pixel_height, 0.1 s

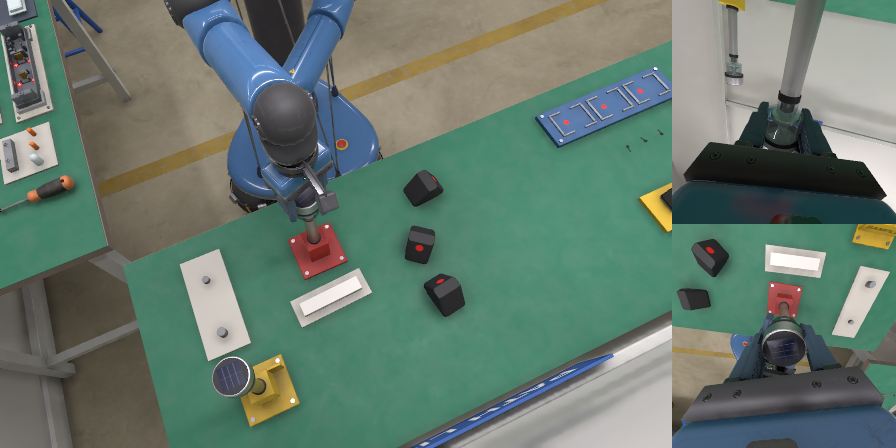R -84 670 344, 0 100 0, -73 0 -68, 54. L -84 702 339, 23 0 -97, 97 0 23, 43. Base. Camera 920, -4 91 40, 100 5 0

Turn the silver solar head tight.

R304197250500501500522 L306209219500499500529 B500500500
